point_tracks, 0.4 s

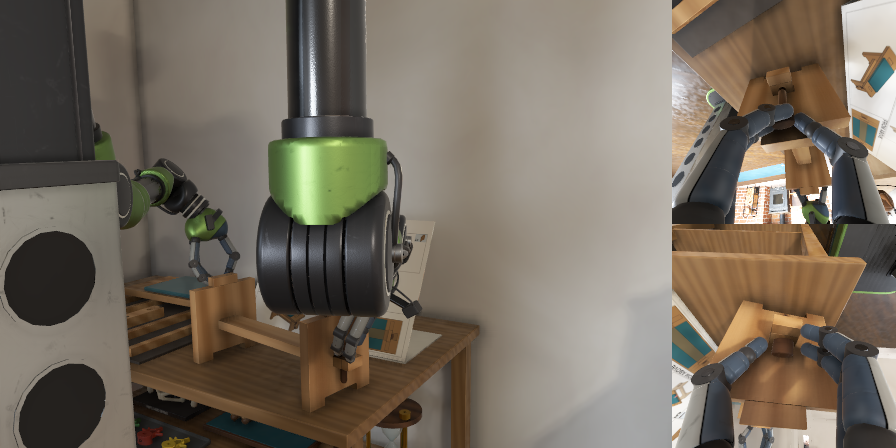R 28 200 942, -28 88 38, -45 23 -86, 36, tips 0 -27 146, 12 26 147, -12 26 147. L -253 117 1198, 22 97 -11, 88 -15 45, 10, tips 0 19 145, 12 1 143, -12 -17 147. Base. Camera 1169, -2 -99 -14
0: (373.5, 282.3, 0.896)
1: (358.6, 336.3, 0.966)
2: (344.2, 350.2, 0.918)
3: (0.000, -0.027, 0.146)
4: (0.012, 0.026, 0.147)
5: (-0.012, 0.026, 0.147)
10: (204.8, 223.2, 1.212)
11: (222.4, 276.8, 1.205)
12: (208.8, 279.5, 1.192)
13: (0.000, 0.019, 0.145)
14: (0.012, 0.001, 0.143)
15: (-0.012, -0.017, 0.147)
base: (0.000, 0.000, 0.000)

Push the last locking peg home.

0: (373.4, 282.4, 0.896)
1: (358.5, 336.3, 0.966)
2: (344.1, 350.3, 0.918)
3: (0.000, -0.028, 0.146)
5: (-0.012, 0.026, 0.146)
10: (205.5, 231.4, 1.212)
11: (220.9, 285.5, 1.204)
12: (211.7, 287.4, 1.195)
13: (0.000, 0.013, 0.144)
14: (0.012, 0.002, 0.142)
15: (-0.012, -0.008, 0.144)
